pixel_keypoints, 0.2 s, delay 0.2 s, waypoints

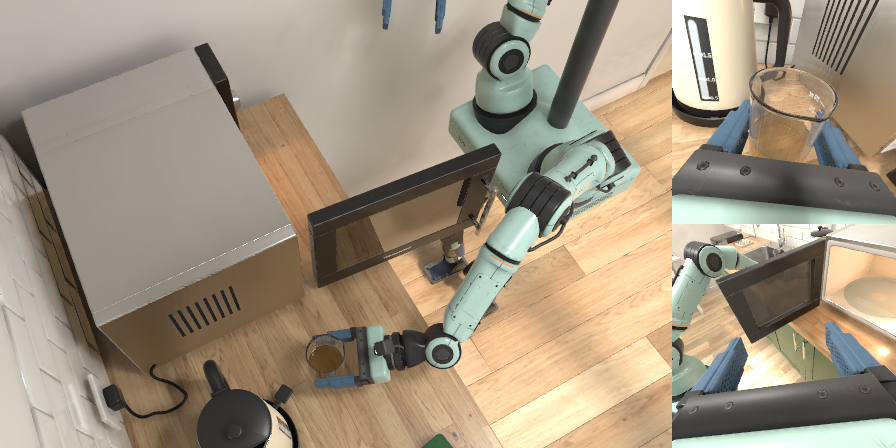R 152 -399 1259, -9 99 -10, -100 -9 2, 94. L -28 254 1169, -97 16 16, -6 -88 48, 72. Camera 1242, -1 -48 -88

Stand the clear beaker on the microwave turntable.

R579127500603203500546196500 L550636422480616423483684425
